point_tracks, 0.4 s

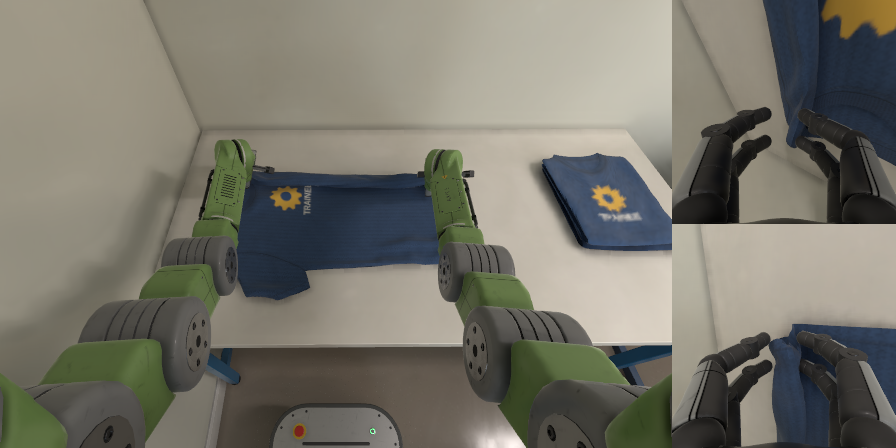R 298 -137 988, 20 -3 98, 0 100 3, 29, tips 18 -22 147, 18 22 147, -18 22 147, -18 -23 147. L -276 -167 980, -17 -7 98, -21 98 3, 29, tips 18 23 147, 18 -22 147, -18 -23 147, -18 22 147. Base. Head 0 56. Camera 786, 0 -56 -83
0: (436.7, 173.2, 0.870)
1: (432.7, 169.9, 0.987)
2: (432.6, 186.0, 0.989)
3: (0.018, -0.022, 0.147)
4: (0.018, 0.022, 0.147)
5: (-0.018, 0.022, 0.147)
6: (-0.018, -0.023, 0.147)
10: (239.2, 163.3, 0.862)
11: (242.1, 175.8, 0.981)
12: (245.4, 160.0, 0.980)
13: (0.018, 0.023, 0.147)
14: (0.018, -0.022, 0.147)
15: (-0.018, -0.023, 0.147)
16: (-0.018, 0.022, 0.147)
base: (0.000, 0.000, 0.000)
head: (0.001, 0.970)

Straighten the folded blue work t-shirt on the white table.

0: (437.4, 171.4, 0.864)
1: (433.5, 167.6, 0.980)
2: (433.4, 185.3, 0.982)
3: (0.018, -0.025, 0.147)
4: (0.018, 0.026, 0.147)
5: (-0.018, 0.026, 0.147)
6: (-0.018, -0.026, 0.147)
10: (237.8, 160.7, 0.853)
11: (240.5, 175.1, 0.972)
12: (245.1, 157.5, 0.971)
13: (0.018, 0.026, 0.147)
14: (0.018, -0.025, 0.147)
15: (-0.018, -0.026, 0.147)
16: (-0.018, 0.026, 0.147)
head: (-0.001, 0.970)
